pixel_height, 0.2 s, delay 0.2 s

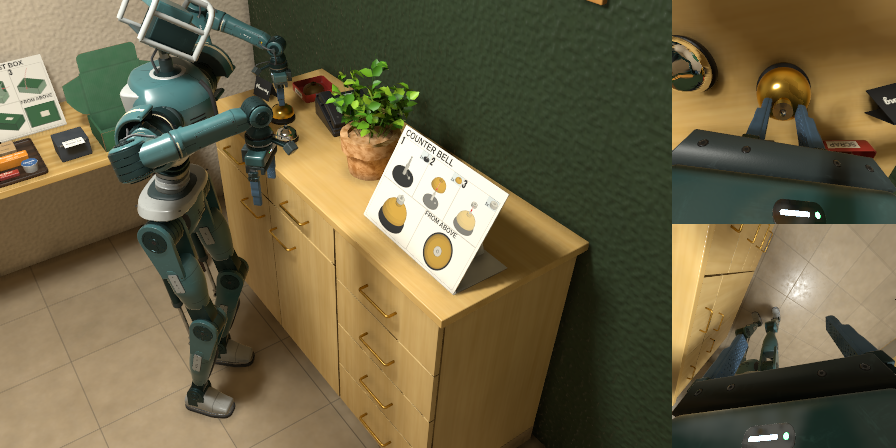R -202 943 1376, 0 100 0, -20 0 -98, 110. L -233 1146 2240, 0 100 -1, -21 1 98, 34. Base. Camera 1223, -2 61 79, 100 3 0

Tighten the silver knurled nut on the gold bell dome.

R264186281 L280099078500471500500 B500500500
